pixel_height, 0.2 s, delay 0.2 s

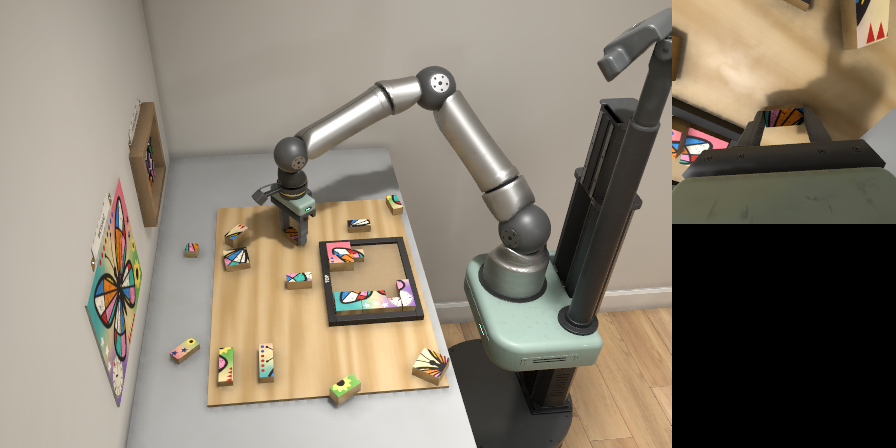R -93 1040 1243, -1 100 0, -66 -1 75, 54. Base. Camera 1066, 0 63 78, 100 -1 0

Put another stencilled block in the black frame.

R294227044500498500494 B500500500
